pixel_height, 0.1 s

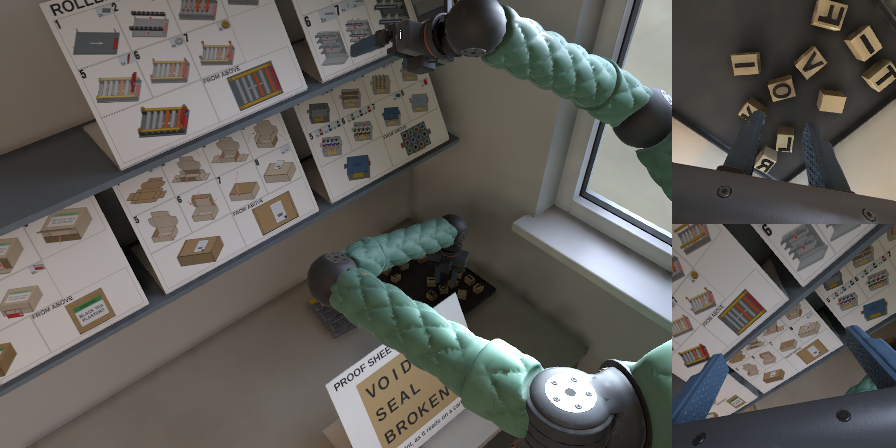R 58 497 981, -61 51 60, 79 46 41, 110. L 260 1363 1234, -1 100 0, 93 1 -37, 36. Base. Camera 1442, -3 67 74, 100 5 0

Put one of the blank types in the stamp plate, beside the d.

R383056945 L457282066500492499500
